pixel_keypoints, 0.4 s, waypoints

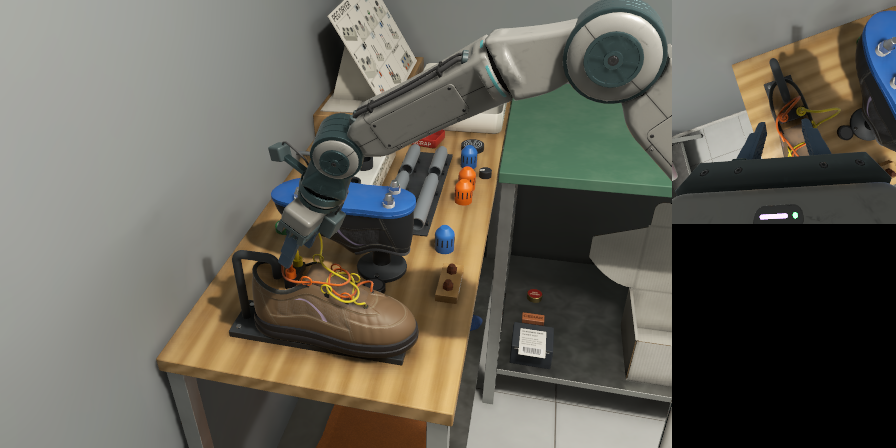R -62 40 1021, -30 65 70, 53 -50 69, 50. Camera 786, -6 -83 -55

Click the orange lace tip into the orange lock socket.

R519411476483516468500480475
